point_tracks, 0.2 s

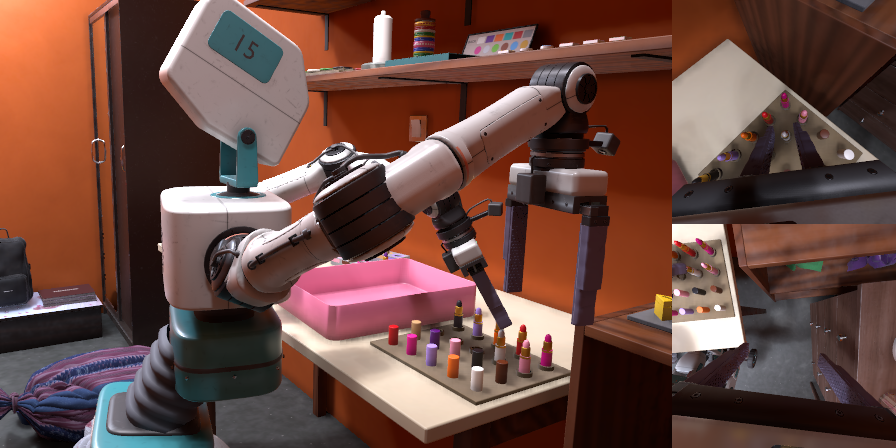R 266 94 749, -2 98 17, 30 17 -94, 128. L 315 177 1119, 48 87 9, -13 17 -98, 35. Base. Camera 463, 2 -98 -17
0: (551.9, 203.1, 0.728)
1: (510.2, 281.2, 0.818)
2: (584.7, 315.0, 0.679)
10: (471.5, 261.5, 1.108)
11: (502.7, 321.0, 1.092)
12: (498.5, 311.6, 1.145)
base: (0.000, 0.000, 0.000)

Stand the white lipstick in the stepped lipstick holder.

0: (551.9, 203.2, 0.728)
1: (510.2, 281.3, 0.818)
2: (584.7, 315.1, 0.679)
10: (471.2, 263.2, 1.109)
11: (502.5, 322.7, 1.093)
12: (498.3, 313.2, 1.146)
